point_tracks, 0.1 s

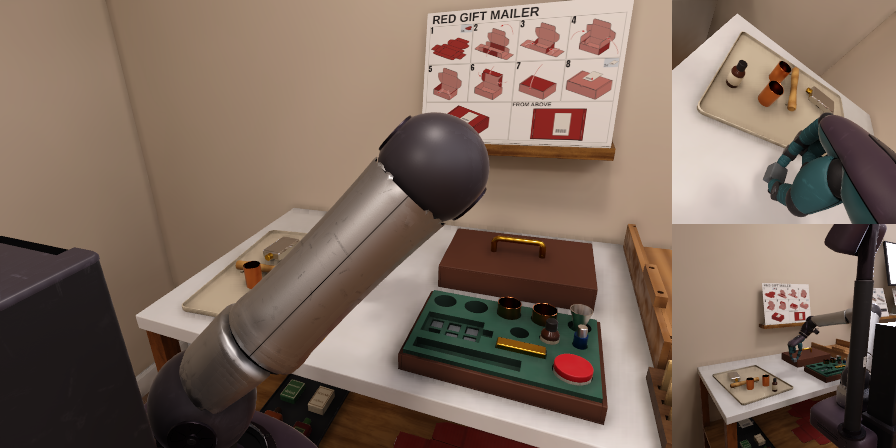R 67 62 868, 6 92 39, -83 -17 53, 6, tips 15 33 124, 15 63 125, 6 45 63, -10 42 56, -22 41 51. Base. Camera 521, -7 -92 -39
0: (366.3, 197.6, 0.821)
1: (374.3, 255.7, 0.861)
2: (362.8, 253.0, 0.876)
3: (0.015, 0.033, 0.124)
4: (0.015, 0.063, 0.125)
5: (0.006, 0.045, 0.063)
6: (-0.010, 0.042, 0.056)
7: (-0.022, 0.041, 0.051)
base: (0.000, 0.000, 0.000)

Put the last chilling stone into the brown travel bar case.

0: (395.7, 206.9, 0.765)
1: (401.3, 268.2, 0.808)
2: (391.3, 266.0, 0.818)
3: (0.016, 0.044, 0.121)
4: (0.017, 0.052, 0.122)
7: (-0.021, 0.041, 0.051)
